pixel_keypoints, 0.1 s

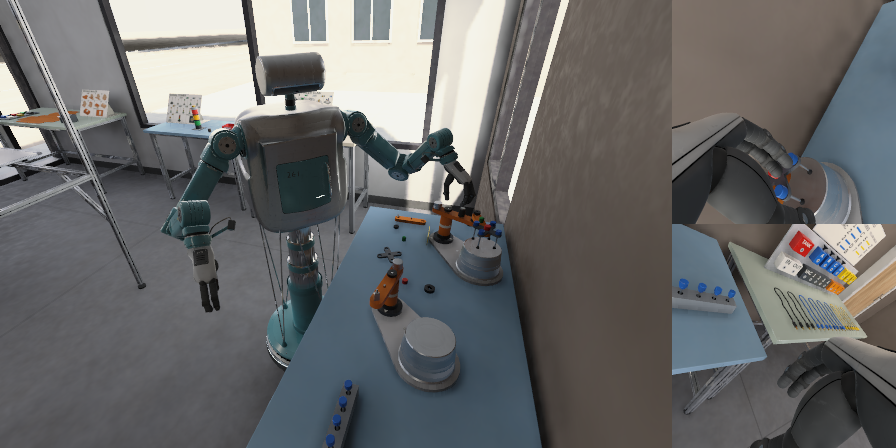R -315 189 849, 3 85 52, 26 50 -83, 59, tips 15 10 124, 21 84 125, 4 84 126. L 430 -87 1174, 1 86 51, -70 -36 62, 46, tips 15 -16 125, 21 -77 125, 4 -78 125. Base. Camera 852, -3 -85 -53

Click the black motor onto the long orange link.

R368552500380590504378624496t500499500i500500500m500500500 L629414532613454534633464532t500500500i500500500m500500500 B500500500
